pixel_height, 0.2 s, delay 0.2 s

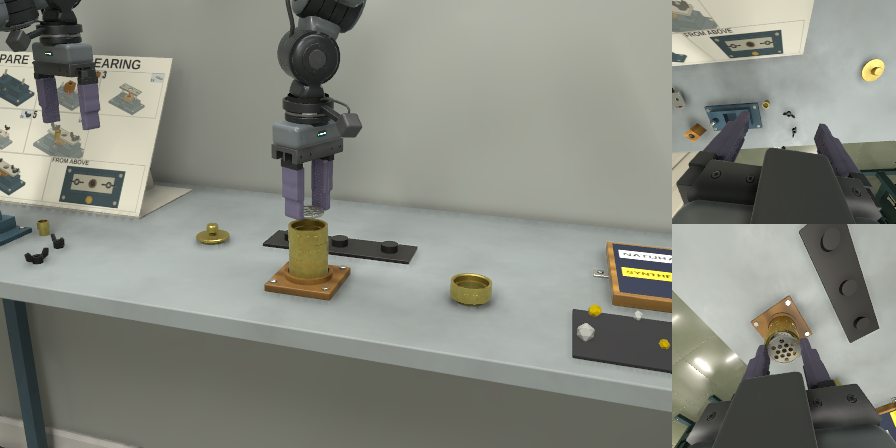R -38 295 933, -1 100 3, 65 -1 76, 45. L -443 213 1143, 0 100 0, 84 0 -55, 94. Base. Camera 415, 0 33 94, 100 -1 0

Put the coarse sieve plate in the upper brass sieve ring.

R307212109497500499497 L070117202 B500500500
